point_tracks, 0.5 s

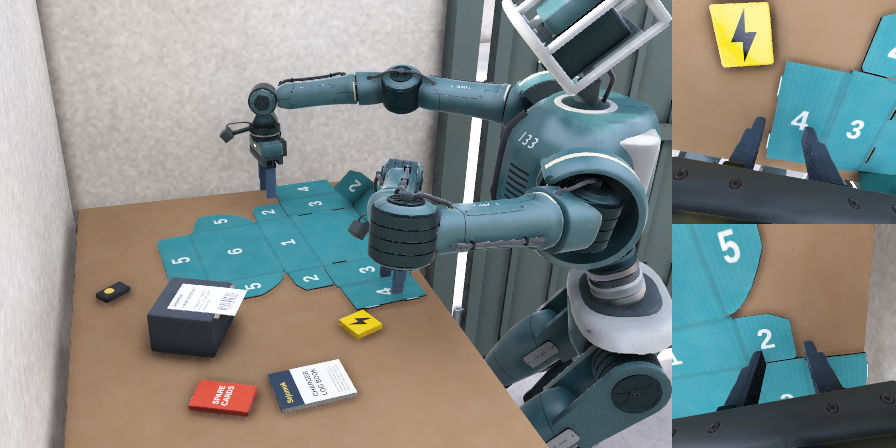R -156 -81 1668, 1 92 40, -36 -37 86, 45. L 101 100 1332, -4 85 53, -34 -51 79, 43. Base. Camera 756, 1 -89 -47
0: (264.2, 137.2, 1.620)
1: (270.7, 192.5, 1.641)
2: (262.9, 183.2, 1.696)
10: (396.1, 221.9, 1.269)
11: (383.8, 268.0, 1.357)
12: (397.6, 287.7, 1.307)
base: (0.000, 0.000, 0.000)

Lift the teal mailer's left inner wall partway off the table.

0: (264.5, 147.0, 1.629)
1: (270.8, 201.9, 1.650)
2: (263.3, 192.2, 1.705)
10: (395.2, 232.8, 1.281)
11: (382.7, 277.4, 1.370)
12: (396.3, 297.5, 1.320)
